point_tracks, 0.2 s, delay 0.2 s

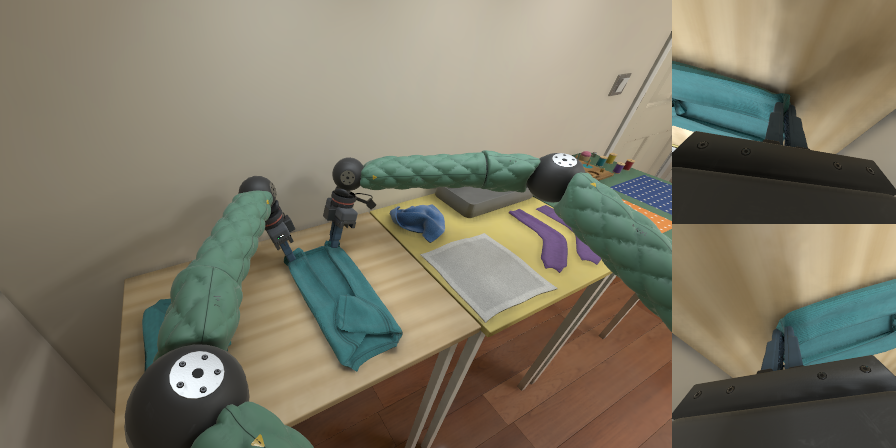R -7 54 926, -20 90 38, 43 43 -79, 4. L -128 88 877, 29 77 57, -43 -43 80, 4. Base. Camera 1464, 1 -80 -60
0: (341.1, 203.7, 0.880)
1: (331.0, 239.7, 0.935)
2: (334.4, 243.6, 0.916)
10: (271.5, 221.5, 0.809)
11: (287.6, 252.6, 0.887)
12: (290.3, 257.1, 0.867)
base: (0.000, 0.000, 0.000)

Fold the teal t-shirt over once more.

0: (343.4, 199.2, 0.857)
1: (332.2, 235.5, 0.915)
2: (335.6, 239.5, 0.897)
10: (271.5, 216.8, 0.786)
11: (287.7, 248.4, 0.867)
12: (290.4, 252.9, 0.849)
